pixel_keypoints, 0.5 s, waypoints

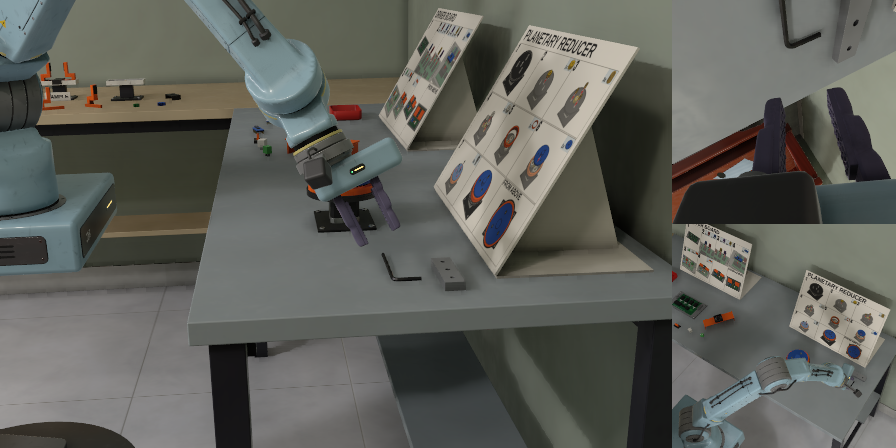R 32 11 944, 45 89 4, 89 -46 3, 30. Camera 349, -2 -96 -29

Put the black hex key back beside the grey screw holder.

R511291463500451490546445480
